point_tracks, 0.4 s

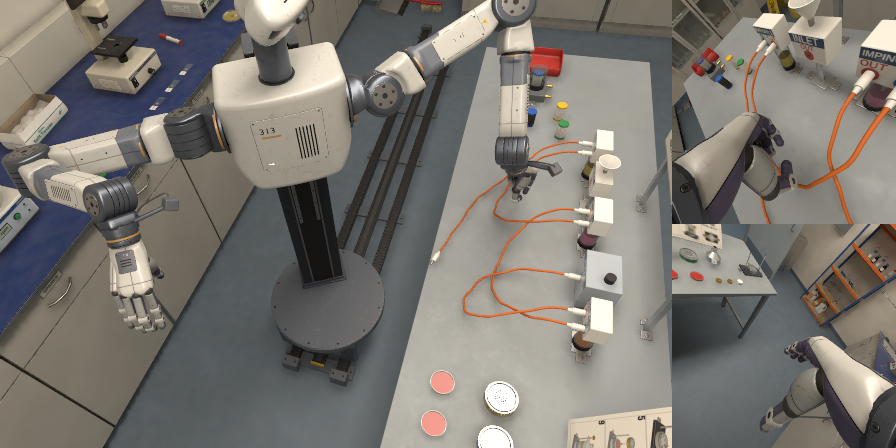R -355 150 963, 10 61 79, 20 76 -62, 96, tips 15 -12 123, 21 106 124, 4 106 125, -13 107 122, -28 104 102. L 506 -72 1318, 5 77 63, -64 51 -58, 13, tips 17 -27 106, 18 -67 108, 7 -44 74, -10 -40 66, -21 -39 59. Base. Camera 1928, -10 -61 -78
0: (132.1, 265.3, 0.868)
1: (158.6, 273.8, 0.998)
2: (157.0, 323.5, 0.927)
3: (0.015, -0.012, 0.123)
4: (0.021, 0.106, 0.124)
5: (0.004, 0.106, 0.125)
6: (-0.013, 0.107, 0.122)
7: (-0.028, 0.104, 0.102)
10: (528.7, 159.2, 1.242)
11: (517.2, 199.7, 1.308)
12: (522.2, 193.9, 1.327)
13: (0.017, -0.027, 0.106)
14: (0.018, -0.067, 0.108)
15: (0.007, -0.044, 0.074)
16: (-0.010, -0.040, 0.066)
17: (-0.021, -0.039, 0.059)
base: (0.000, 0.000, 0.000)

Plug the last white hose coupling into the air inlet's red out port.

0: (131.9, 265.3, 0.868)
1: (158.5, 273.8, 0.998)
2: (156.9, 323.5, 0.927)
10: (525.2, 163.5, 1.242)
11: (513.8, 203.8, 1.308)
12: (518.9, 198.0, 1.327)
13: (0.018, -0.027, 0.106)
17: (-0.021, -0.040, 0.059)
base: (0.000, 0.000, -0.001)
